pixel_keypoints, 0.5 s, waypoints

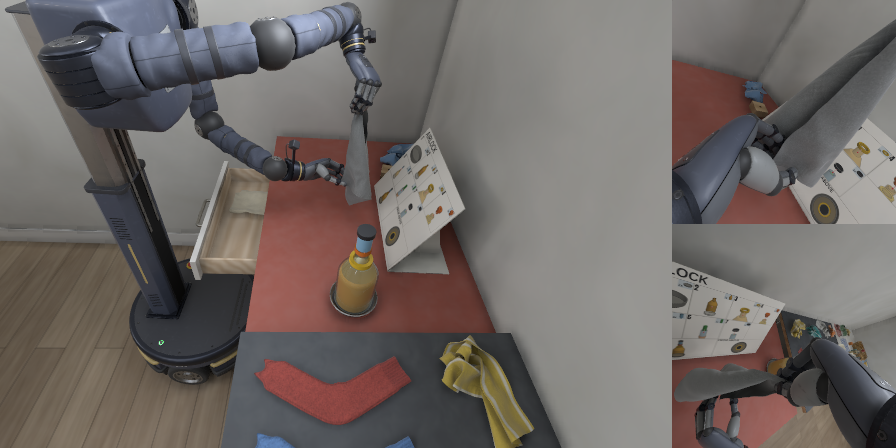R 65 -315 950, -25 81 53, 72 52 -46, 0, tips 15 43 124, 22 51 126, 4 47 126, -13 47 121, -27 49 109. L 29 -141 1101, 86 50 0, -36 62 -70, 23, tips 15 -28 124, 21 -66 126, 4 -66 126, -13 -67 121, -27 -68 109. Base. Camera 1572, 8 -72 -69

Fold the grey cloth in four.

R536259500t502515494i497488496m501496498r500500500l500500500 L477405500508438503511429497t500499500i500500500m500499500r500500500l500500500 B500500500
